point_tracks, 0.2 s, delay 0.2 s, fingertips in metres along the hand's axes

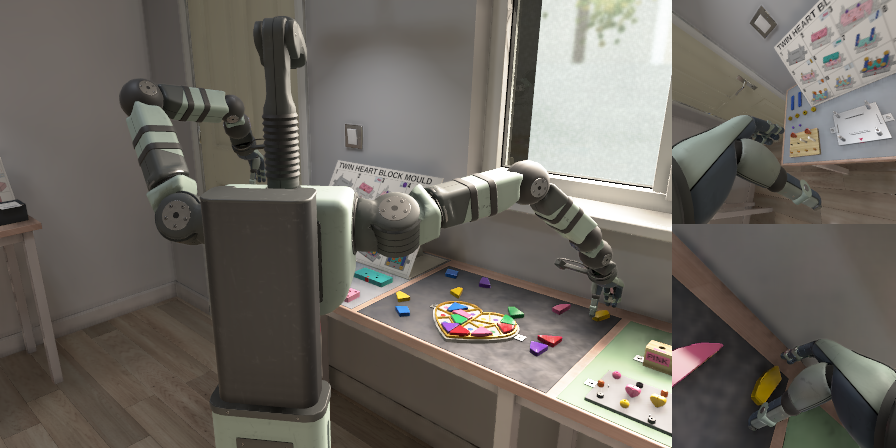R 675 213 1355, 3 95 31, 80 -20 56, 80, tips 12 -7 104, 20 84 106, 6 87 106, -9 34 55. L -225 -118 1531, 2 95 31, -16 30 -94, 81, tips 13 10 103, 18 -89 104, 3 -89 105, -11 -90 102. Base. Camera 661, -2 -95 -31
0: (607.3, 262.9, 1.319)
1: (590.6, 312.7, 1.327)
2: (611.2, 301.2, 1.383)
3 thumb: (0.012, -0.007, 0.104)
4 index: (0.020, 0.084, 0.106)
5 middle: (0.006, 0.087, 0.106)
6 ring: (-0.009, 0.034, 0.055)
10: (253.5, 139.8, 1.494)
11: (250.9, 185.9, 1.483)
12: (261.3, 177.8, 1.578)
13 thumb: (0.013, 0.010, 0.103)
14 index: (0.018, -0.089, 0.104)
15 middle: (0.003, -0.089, 0.105)
16 ring: (-0.011, -0.090, 0.102)
base: (0.000, 0.000, 0.000)

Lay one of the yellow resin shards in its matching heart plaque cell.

0: (606.5, 268.7, 1.323)
1: (592.6, 316.7, 1.339)
2: (607.8, 308.1, 1.381)
3 thumb: (0.012, 0.008, 0.104)
4 index: (0.020, 0.075, 0.106)
5 middle: (0.006, 0.071, 0.105)
6 ring: (-0.008, 0.034, 0.055)
10: (253.5, 139.9, 1.494)
11: (251.0, 186.0, 1.484)
12: (261.4, 177.8, 1.578)
